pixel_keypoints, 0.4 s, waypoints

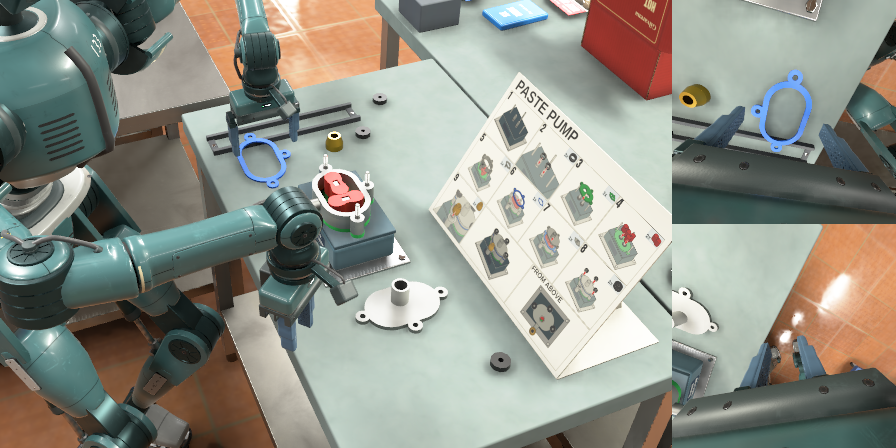R -54 147 1174, 0 74 67, -45 60 -66, 37. L -136 -158 1616, -2 68 73, -93 27 -27, 104. Base. Camera 1044, 0 -74 -68

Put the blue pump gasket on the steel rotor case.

R458565500 L426339521399421520459399520 B500500500
